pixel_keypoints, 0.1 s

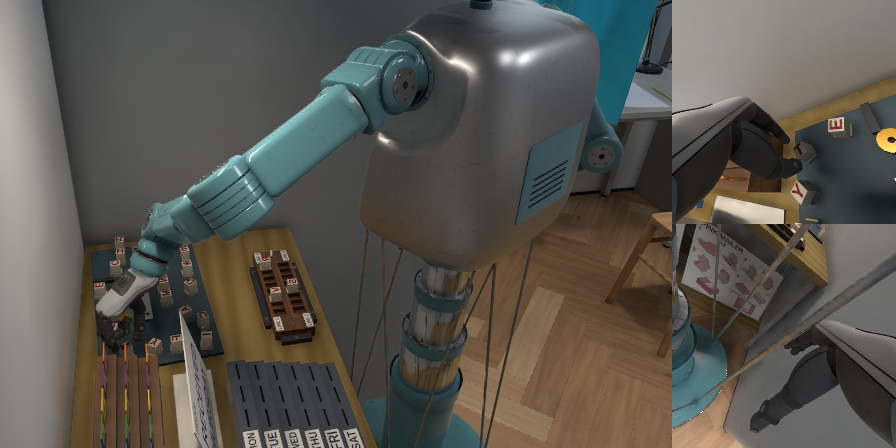R 220 49 1598, 8 85 52, -99 2 12, 96, tips 15 -12 123, 21 106 124, 4 106 125. L -375 207 1154, 1 88 48, 69 -35 63, 15, tips 15 -26 125, 15 -68 126, 6 -43 74. Base. Camera 869, 7 -85 -53

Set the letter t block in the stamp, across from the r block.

R587465500 L278592509296669507282680510t500500500i500501500m500500499 B500500500
